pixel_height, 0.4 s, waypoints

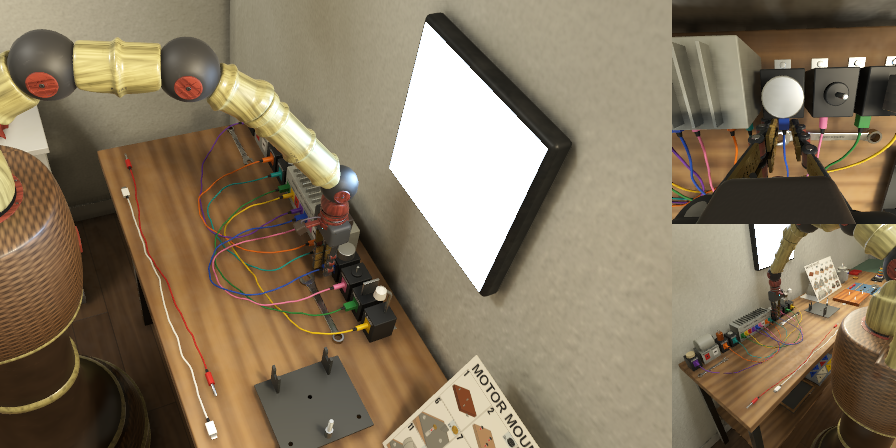R 123 1237 997, 0 100 0, 44 0 -90, 21. Base. Camera 1290, 9 73 67, 99 -12 0

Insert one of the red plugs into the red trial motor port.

R323264054501500498510 B500500500
